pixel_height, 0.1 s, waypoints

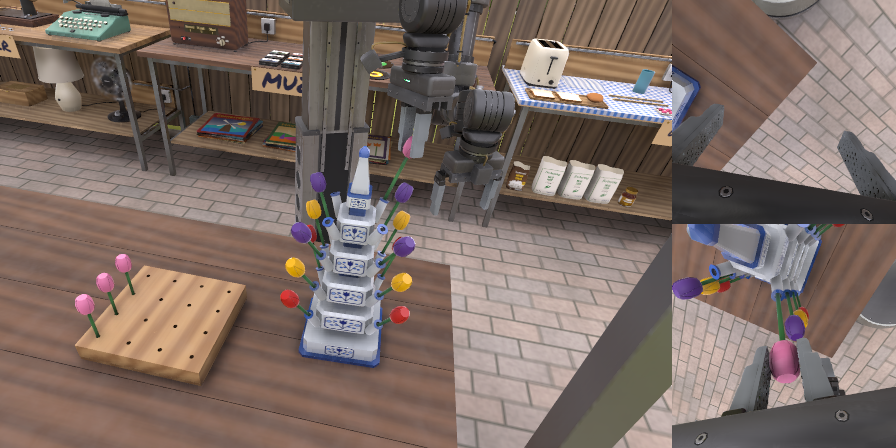R 145 295 633, 1 99 -13, -41 12 90, 26. L 296 468 732, 0 100 0, 96 0 28, 110. Camera 691, 4 59 81, 100 -7 0

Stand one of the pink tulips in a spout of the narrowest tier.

R404158377501500499494 L459205223500500500500
